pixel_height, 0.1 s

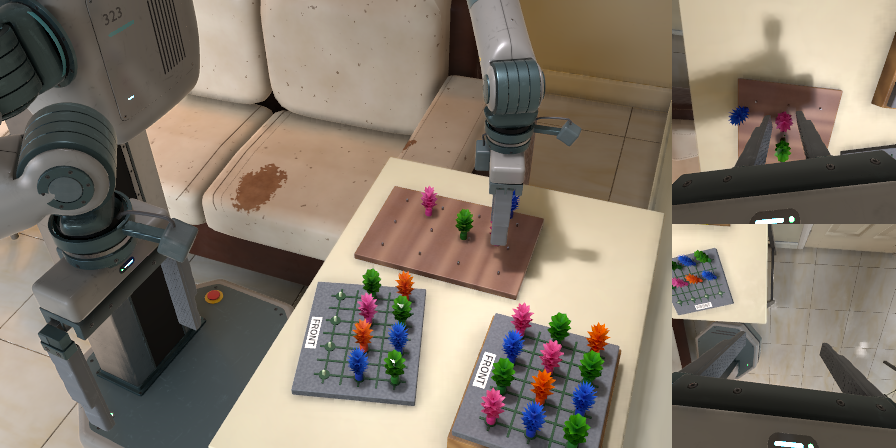R -234 595 474, 0 100 0, -49 0 -87, 128. L 206 817 896, 0 100 0, -16 0 -99, 42. Base. Camera 867, -5 66 75, 100 7 0

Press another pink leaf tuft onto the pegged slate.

R145362272 L498229042500500500500 B500500500
